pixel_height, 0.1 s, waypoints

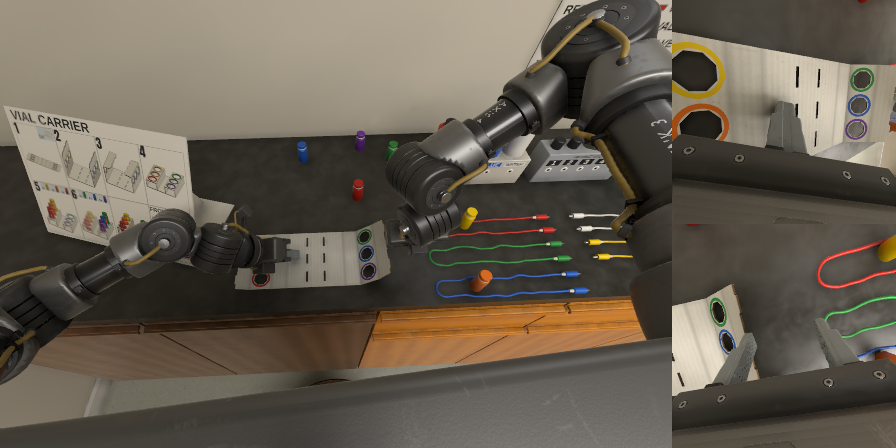R 158 570 340, 7 93 35, 99 -10 4, 70. L -100 625 335, 54 77 35, 84 -51 -17, 0. Base. Head -7 56. Camera 642, 0 83 56, 100 0 0

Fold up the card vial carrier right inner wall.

R404239070500501501502 L293256005499501501500 E500499
